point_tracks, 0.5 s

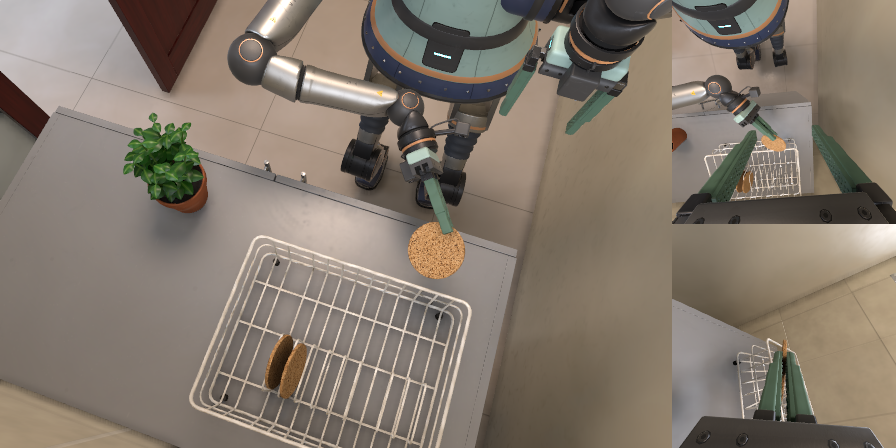R 193 5 820, 29 94 -16, -42 -2 -91, 5. L 275 -146 636, 0 31 95, 95 30 -10, 80. Camera 1789, 0 -31 -95
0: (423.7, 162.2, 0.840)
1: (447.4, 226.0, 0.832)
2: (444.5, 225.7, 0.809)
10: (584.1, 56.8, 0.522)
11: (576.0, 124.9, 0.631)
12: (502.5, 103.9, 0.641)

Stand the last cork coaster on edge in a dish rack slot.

0: (398.2, 178.7, 0.755)
1: (408.4, 253.5, 0.741)
2: (399.0, 253.3, 0.729)
10: (583.9, 56.8, 0.522)
11: (575.9, 124.9, 0.631)
12: (502.5, 104.0, 0.641)
